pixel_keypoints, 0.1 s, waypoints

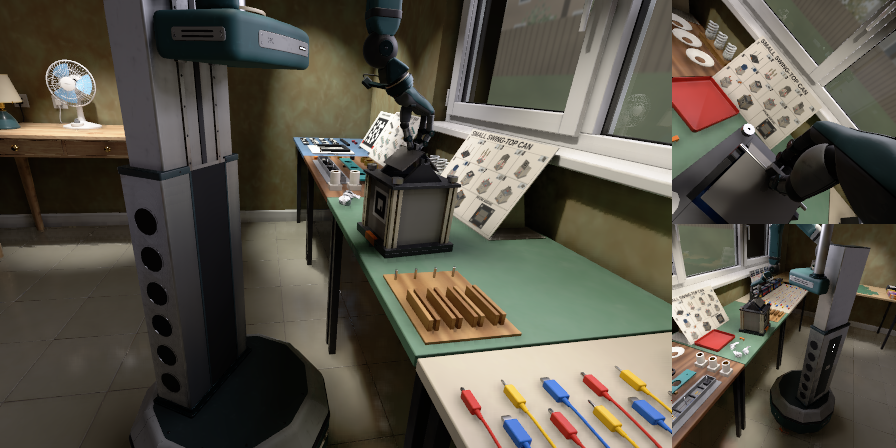R 197 -199 885, -1 95 31, 95 -9 30, 3, tips 15 36 124, 24 54 125, 6 54 125. Base. Camera 1095, 5 -93 -36

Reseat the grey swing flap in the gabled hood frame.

R580307501574384503580383501t502517494i498492497m499493497 B500500500
